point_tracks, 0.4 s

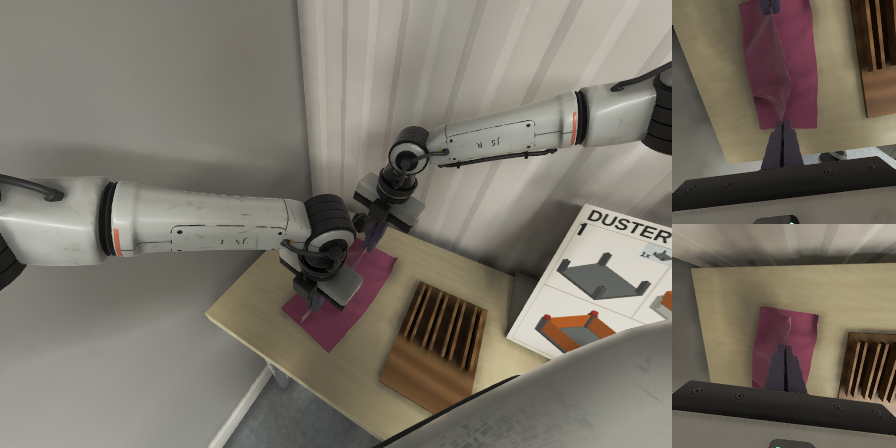R 78 47 634, -17 64 75, 78 55 -30, 2. L -42 155 537, -12 59 80, 79 54 -29, 2. Base. Head -22 46. Camera 580, 0 -69 -72
0: (384.1, 208.1, 0.543)
1: (364.8, 240.6, 0.637)
2: (372.5, 246.0, 0.630)
10: (317.7, 274.9, 0.442)
11: (318.0, 305.2, 0.534)
12: (309.5, 298.2, 0.540)
base: (0.000, 0.000, 0.000)
head: (-0.386, 0.802)

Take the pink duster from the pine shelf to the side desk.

0: (395.1, 225.9, 0.554)
1: (374.8, 255.3, 0.647)
2: (381.8, 260.4, 0.641)
10: (329.3, 291.7, 0.454)
11: (327.3, 318.2, 0.547)
12: (319.7, 311.7, 0.553)
head: (-0.389, 0.803)
